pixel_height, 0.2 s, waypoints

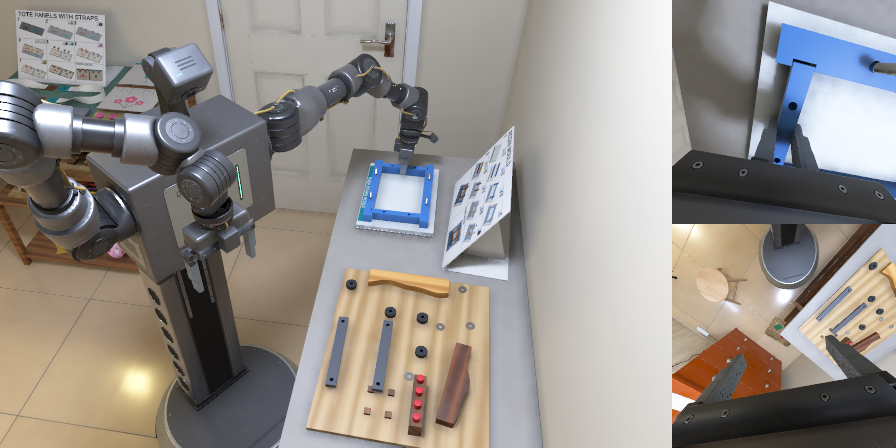R -216 787 746, 0 100 0, 70 0 71, 110. L 223 1240 1645, -7 100 2, -18 0 -98, 19. Base. Camera 1282, -1 67 74, 100 1 0

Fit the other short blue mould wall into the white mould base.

R224266495 L403168041500500500515
